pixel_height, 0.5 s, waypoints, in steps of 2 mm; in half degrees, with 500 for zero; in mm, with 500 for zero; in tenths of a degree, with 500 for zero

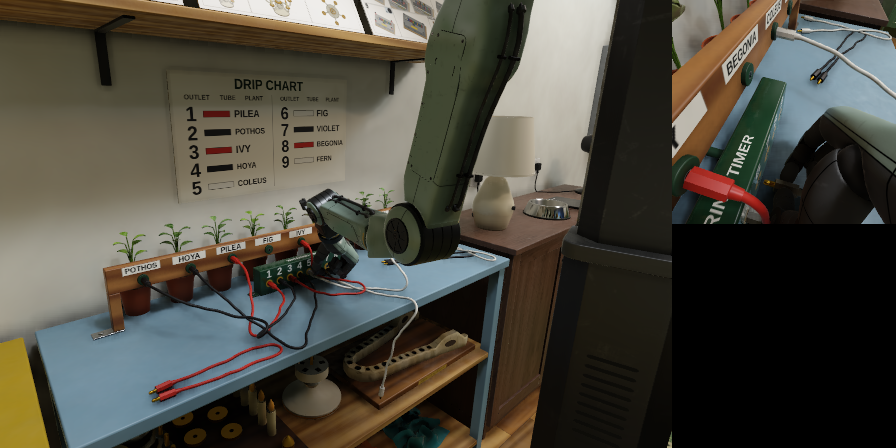R -26 463 1083, -41 89 20, 80 24 55, 0, tips 21 42 129, 25 67 130, 8 54 76, -13 52 67. Base. Camera 1263, 0 28 96, 100 -1 0

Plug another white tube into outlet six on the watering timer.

R321274399503502501500t503519490i504483490r500501499 B500500500
